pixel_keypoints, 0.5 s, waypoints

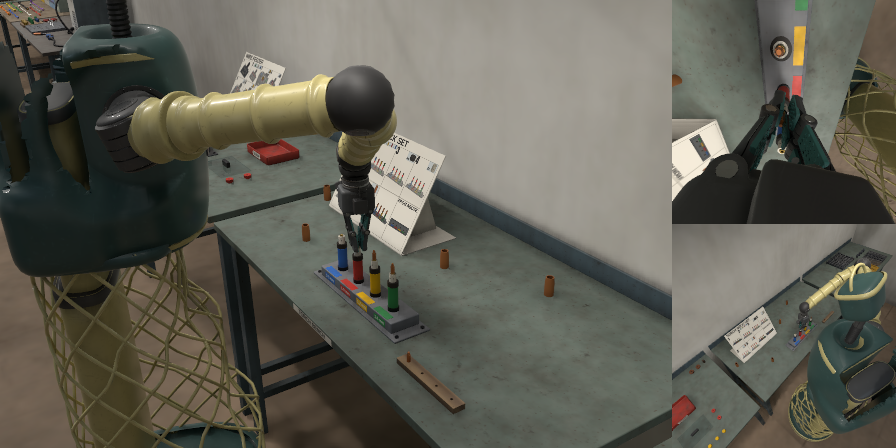R 54 42 1780, 5 90 43, -98 14 -17, 8. Base. Camera 957, -5 -90 -43

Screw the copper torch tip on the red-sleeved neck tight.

R516457500521526496514523504 B500500500
